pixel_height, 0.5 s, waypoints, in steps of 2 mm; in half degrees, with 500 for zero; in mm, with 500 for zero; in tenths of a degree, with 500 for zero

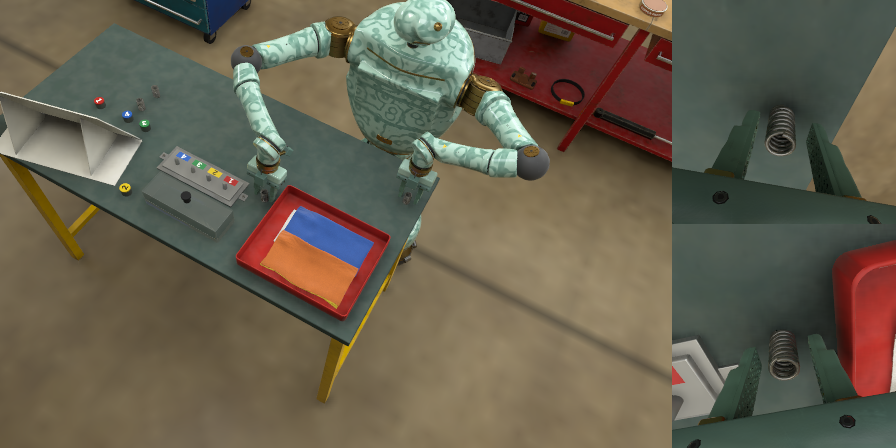R -96 1392 938, -8 99 -15, 88 0 -47, 43. L 357 1390 956, -6 99 -14, 89 -1 -45, 43. Base. Camera 2271, 8 85 52, 100 -9 0

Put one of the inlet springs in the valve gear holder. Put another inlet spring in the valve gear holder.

R264193440500500500492 L408196440500500500492
